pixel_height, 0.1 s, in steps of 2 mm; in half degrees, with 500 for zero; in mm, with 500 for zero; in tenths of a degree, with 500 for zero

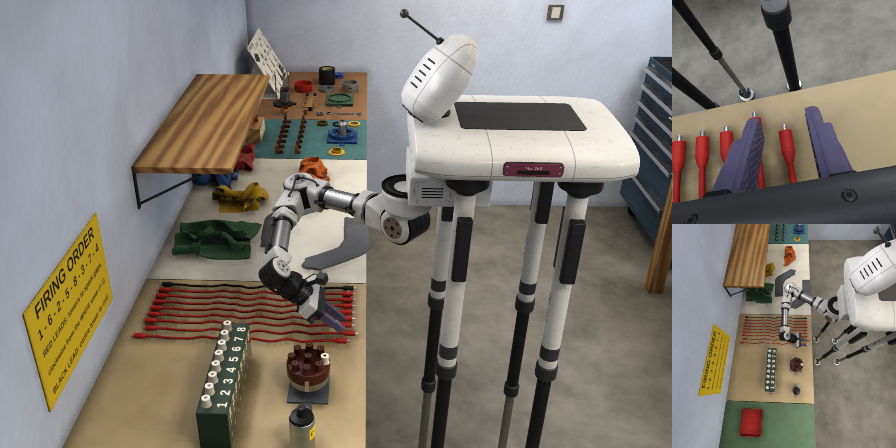R 7 1129 1479, 74 67 -4, -4 -1 -100, 36. Base. Camera 1202, 0 49 87, 100 0 0

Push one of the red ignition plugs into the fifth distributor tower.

R338326029500501498484
